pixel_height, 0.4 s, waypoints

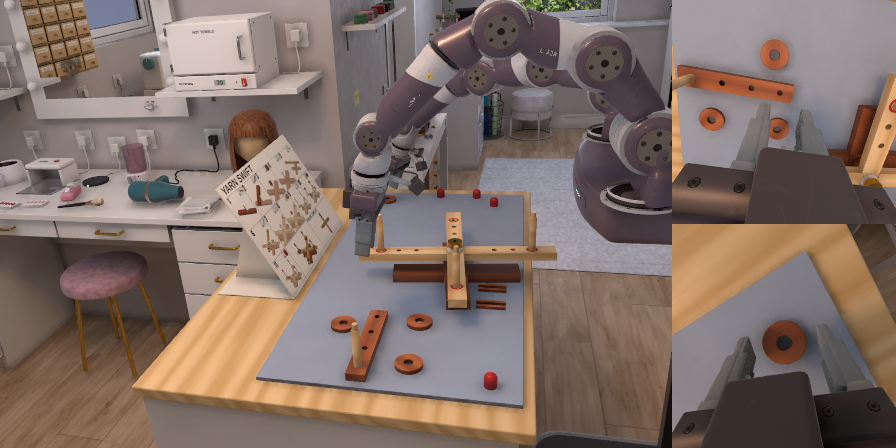R 99 653 1751, -30 93 22, 58 -1 81, 66. L 12 519 1087, -13 99 4, 27 0 96, 29. Base. Camera 703, -3 40 92, 100 8 0

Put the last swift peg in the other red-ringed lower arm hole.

R386187051 L352302146499500500500 B500500500
